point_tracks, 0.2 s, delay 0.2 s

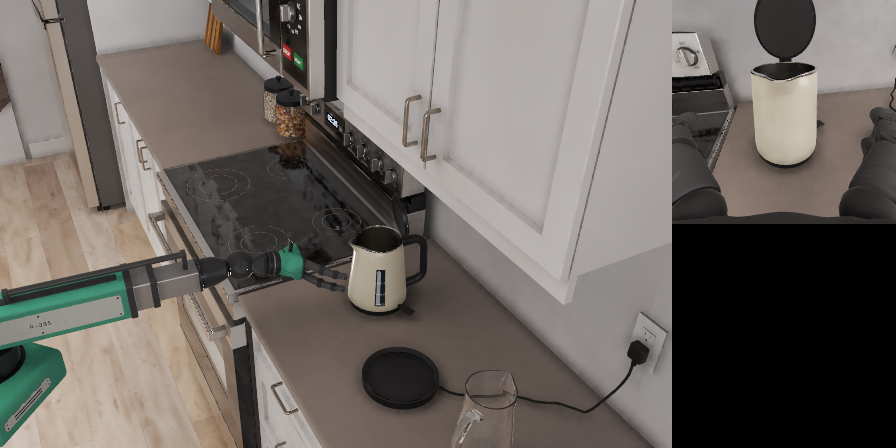R -3 91 1795, 94 -3 33, 30 54 -79, 126, tips 18 -95 132, 18 96 133, -18 96 133, -18 -96 133. Camera 1230, 0 -83 -56
0: (288.3, 261.3, 1.755)
1: (325.5, 242.9, 1.853)
2: (342.4, 275.8, 1.737)
3: (0.018, -0.095, 0.132)
4: (0.018, 0.096, 0.133)
5: (-0.018, 0.096, 0.133)
6: (-0.018, -0.096, 0.133)

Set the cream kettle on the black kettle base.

0: (288.4, 265.3, 1.762)
1: (325.5, 246.2, 1.859)
2: (342.4, 279.3, 1.743)
4: (0.018, 0.095, 0.132)
5: (-0.018, 0.095, 0.132)
6: (-0.018, -0.095, 0.133)
